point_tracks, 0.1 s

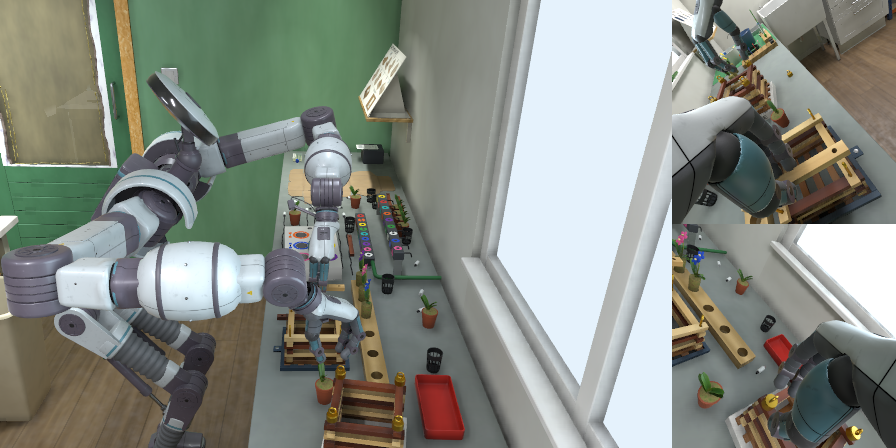R -8 271 1210, -2 91 42, 88 -18 43, 30, tips 21 33 153, 34 83 154, 9 83 154. L -48 162 1554, -3 91 42, -5 -42 91, 10, tips 21 -42 153, 33 -72 154, 9 -72 154. Base. Camera 976, 3 -91 -42
0: (332.3, 302.6, 1.160)
1: (320.5, 353.8, 1.199)
2: (341.4, 347.4, 1.221)
3: (0.021, 0.033, 0.153)
4: (0.034, 0.083, 0.154)
5: (0.009, 0.083, 0.154)
10: (318.3, 243.1, 1.503)
11: (317.2, 279.5, 1.567)
12: (317.5, 285.2, 1.540)
13: (0.021, -0.042, 0.153)
14: (0.033, -0.072, 0.154)
15: (0.009, -0.072, 0.154)
base: (0.000, 0.000, 0.000)

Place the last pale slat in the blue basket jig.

0: (332.2, 302.7, 1.160)
1: (320.4, 353.9, 1.199)
2: (341.3, 347.5, 1.221)
3: (0.022, 0.033, 0.153)
10: (317.2, 250.9, 1.514)
11: (316.8, 288.0, 1.572)
12: (317.0, 291.7, 1.554)
13: (0.024, -0.064, 0.145)
14: (0.031, -0.061, 0.150)
15: (0.008, -0.062, 0.150)
